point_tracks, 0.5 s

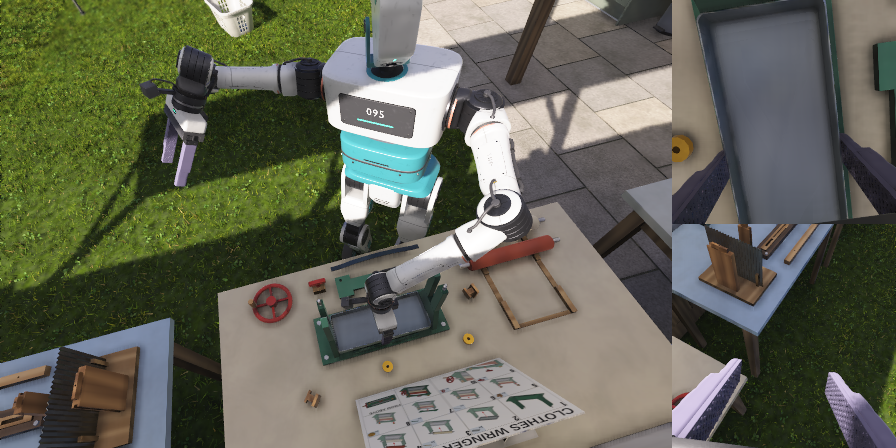R -402 -136 807, -43 75 51, -57 -66 49, 89. L 129 288 964, 10 54 84, -24 -80 55, 109. Base. Camera 1017, -9 -54 -84
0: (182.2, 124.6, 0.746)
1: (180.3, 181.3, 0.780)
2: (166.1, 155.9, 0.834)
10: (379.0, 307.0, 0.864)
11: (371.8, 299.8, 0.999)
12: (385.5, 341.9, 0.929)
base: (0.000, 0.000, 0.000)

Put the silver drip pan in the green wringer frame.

0: (182.2, 124.4, 0.746)
1: (180.3, 181.1, 0.780)
2: (166.0, 155.7, 0.833)
10: (378.9, 308.1, 0.870)
11: (370.7, 298.6, 1.010)
12: (386.4, 345.6, 0.931)
